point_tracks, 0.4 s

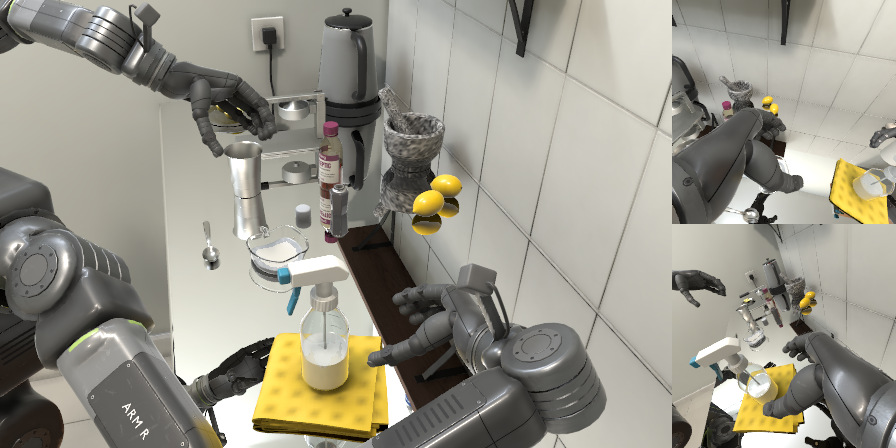R 66 122 701, -77 29 57, 37 -51 77, 86, tips 16 -3 124, 21 98 126, 4 98 125, -13 98 122, -28 98 105. L -134 -125 872, 47 88 0, -74 40 -55, 76, tips 15 -1 124, 21 -92 125, 4 -92 125, -13 -93 122, -28 -94 107. Camera 622, 0 -83 -55
0: (486.2, 305.5, 0.632)
1: (377.4, 359.1, 0.660)
2: (404.9, 299.7, 0.741)
3: (0.016, -0.003, 0.124)
4: (0.021, 0.098, 0.126)
5: (0.004, 0.098, 0.125)
6: (-0.013, 0.098, 0.122)
7: (-0.028, 0.098, 0.105)
10: (203.1, 63.3, 0.873)
11: (214.2, 147.1, 0.846)
12: (269.0, 126.0, 0.899)
13: (0.015, -0.001, 0.124)
14: (0.021, -0.092, 0.125)
15: (0.004, -0.092, 0.125)
16: (-0.013, -0.093, 0.122)
17: (-0.028, -0.094, 0.107)

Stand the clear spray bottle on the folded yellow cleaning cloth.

done
